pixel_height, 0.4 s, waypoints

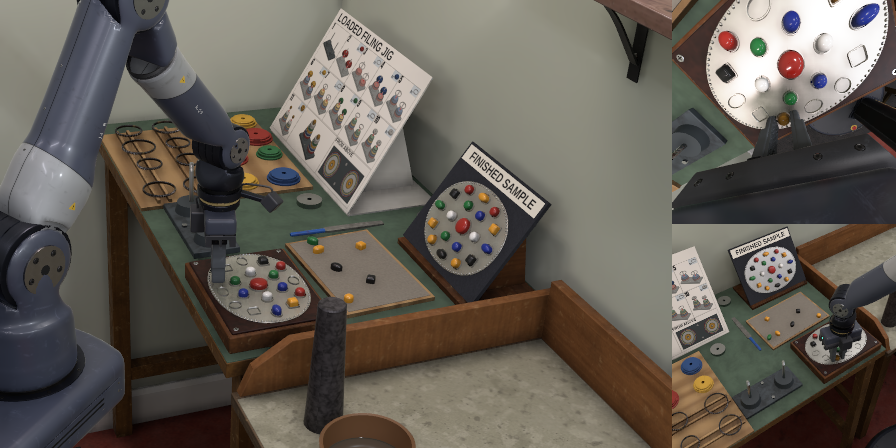R -128 921 1557, 0 100 0, 14 0 -99, 20. Camera 972, 3 47 88, 100 -7 0

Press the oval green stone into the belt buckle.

R218264061500500500500
